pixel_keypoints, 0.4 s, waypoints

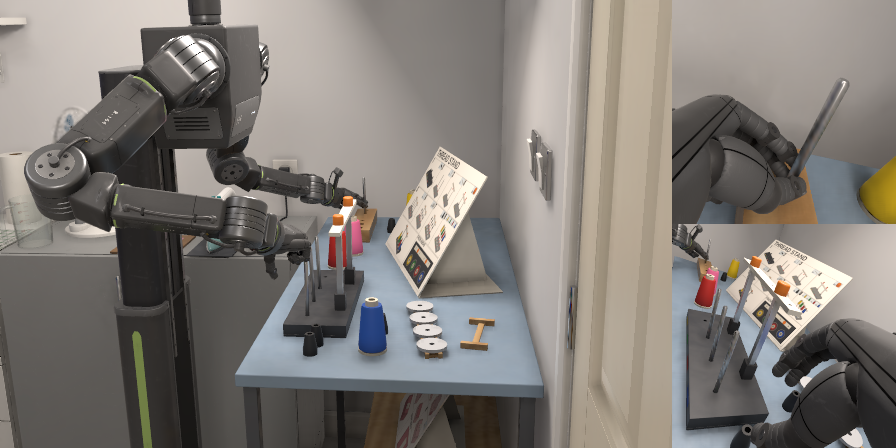R -90 73 1362, -2 74 67, 66 -50 56, 40, tips 13 13 105, 20 65 106, 5 66 105, -8 34 55, -18 33 50. L 82 -59 2293, 89 41 22, 12 25 -96, 3, tips 13 -31 104, 20 -46 106, 5 -47 106, -8 -34 53, -18 -33 48. Base. Camera 1449, -3 -97 -25

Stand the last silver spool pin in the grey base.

R446485500435575499461546501t500500500i500500500r500500499l500500500 L491439499527465501526464497t500492498i499504499m500504498r500500498l500500498 B500500500
